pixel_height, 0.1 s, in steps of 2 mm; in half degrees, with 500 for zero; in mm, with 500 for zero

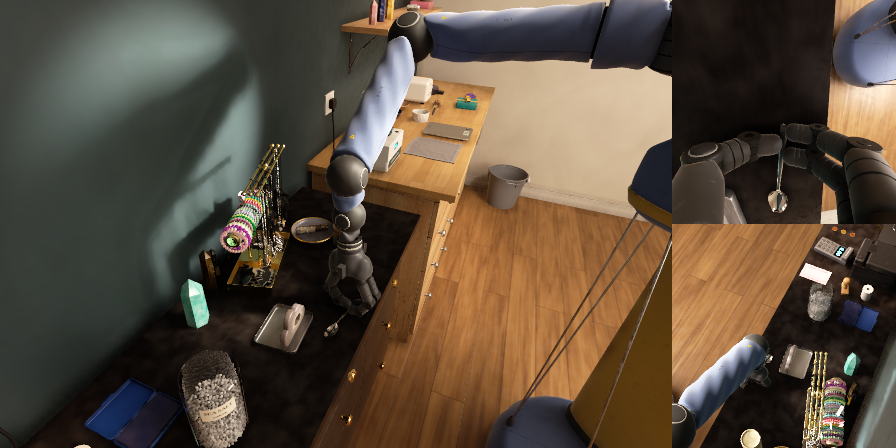R 59 736 707, 7 99 -12, 86 -12 -50, 1, tips 0 -14 159, 15 10 160, -15 9 160. Camera 1540, 1 56 83, 100 -3 0

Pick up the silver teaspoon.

R351306403500500500499t500503498i500497499m500498499
